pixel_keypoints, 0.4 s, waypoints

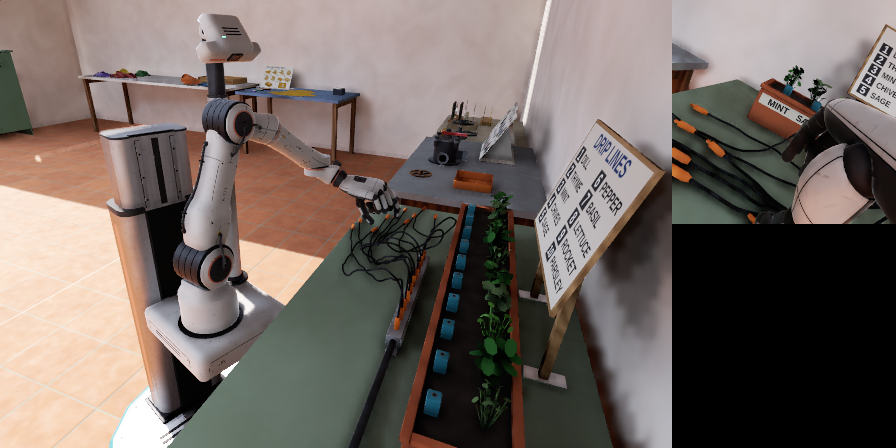R 164 -25 1378, 41 82 40, 87 -21 -45, 48, tips 22 18 177, 22 113 178, 9 62 105, -14 57 94, -30 56 84. Base. Camera 1420, 3 -90 -43

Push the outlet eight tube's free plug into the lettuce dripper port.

R532444498536490500552485504t500504494i500494489m500500500r500500500l500500499 B500500500
